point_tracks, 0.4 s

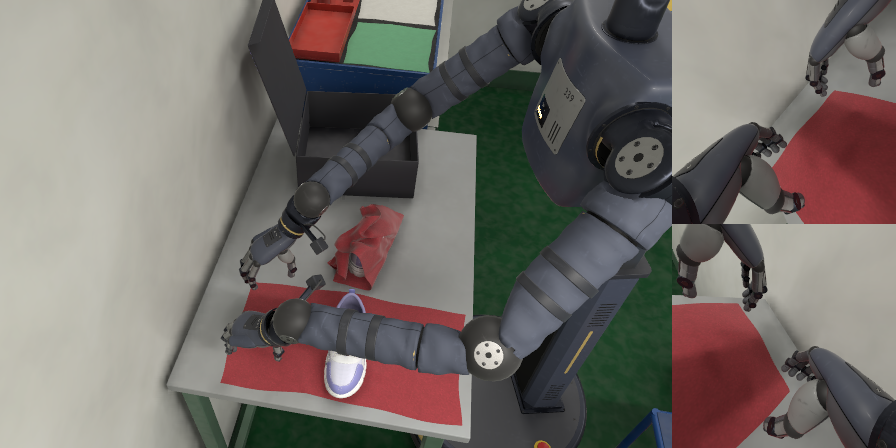R -141 120 1241, 0 68 74, -94 25 -23, 70, tips 15 4 124, 21 89 125, 4 89 125, -12 90 121, -27 89 109. L -152 243 1108, 0 67 74, 88 36 -32, 70, tips 15 -4 125, 21 -89 126, 4 -89 125, -12 -89 122, -27 -89 109. Base. Camera 1055, 0 -68 -74
0: (266.3, 241.6, 1.152)
1: (290.8, 271.4, 1.251)
2: (251.7, 282.6, 1.230)
3: (0.015, 0.004, 0.124)
4: (0.021, 0.089, 0.125)
5: (0.004, 0.089, 0.125)
6: (-0.012, 0.090, 0.121)
7: (-0.027, 0.089, 0.109)
10: (251.6, 312.2, 1.019)
11: (277.4, 355.2, 1.094)
12: (239.6, 335.9, 1.123)
13: (0.015, -0.004, 0.125)
14: (0.021, -0.089, 0.126)
15: (0.004, -0.089, 0.125)
16: (-0.012, -0.089, 0.122)
17: (-0.027, -0.089, 0.109)
base: (0.000, 0.000, 0.000)

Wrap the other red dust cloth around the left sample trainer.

0: (264.4, 243.3, 1.152)
1: (288.7, 273.4, 1.251)
2: (249.3, 283.8, 1.231)
3: (0.015, 0.005, 0.124)
5: (0.004, 0.090, 0.125)
7: (-0.028, 0.092, 0.108)
10: (237.3, 328.3, 1.015)
11: (264.2, 369.7, 1.091)
12: (225.1, 351.7, 1.116)
16: (-0.012, -0.090, 0.122)
17: (-0.028, -0.092, 0.108)
